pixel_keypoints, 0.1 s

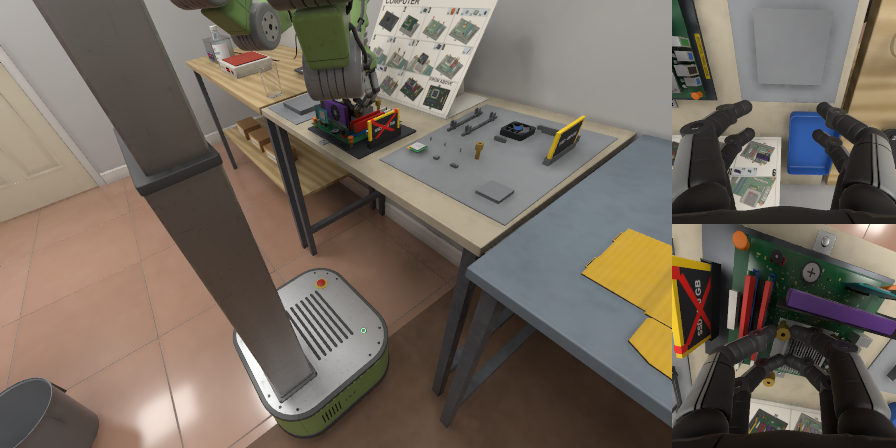R 67 -327 835, 13 74 66, -78 -34 53, 11, tips 19 -14 146, 18 13 146, -18 7 144, -18 -6 144. L -50 -553 999, 13 74 66, -56 -50 66, 72, tips 18 44 147, 18 -44 147, -18 -44 147, -18 44 147. Base. Camera 1193, -13 -74 -66

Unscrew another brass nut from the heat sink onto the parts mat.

R521252495529326490521321501t500500500i500501500m500501501r500498501 L478185500t500500500i500500500m500500500r500500500 B500500500
